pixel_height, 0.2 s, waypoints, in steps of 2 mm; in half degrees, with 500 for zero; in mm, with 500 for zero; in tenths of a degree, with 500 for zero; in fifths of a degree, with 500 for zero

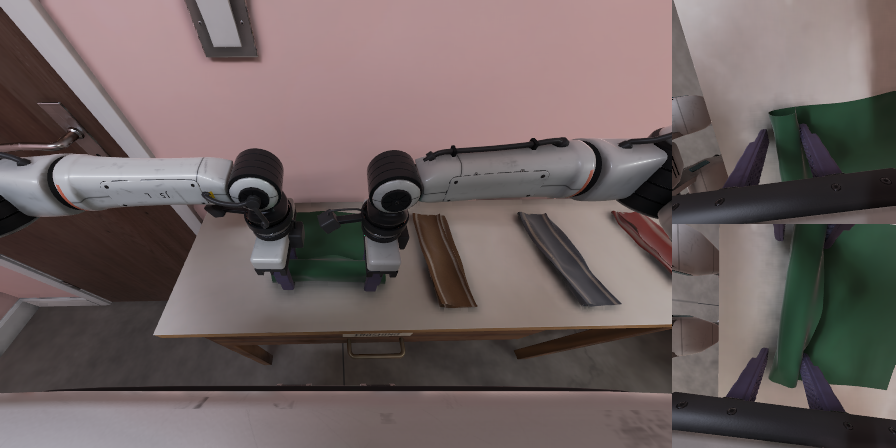R 72 449 214, 0 100 0, 1 0 100, 50. L -100 449 218, 0 100 0, 1 0 100, 50. Base. Head 0 52. Camera 1272, 0 79 61, 100 0 0

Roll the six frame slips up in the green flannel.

R368274409499500500500 L289272409499500500500
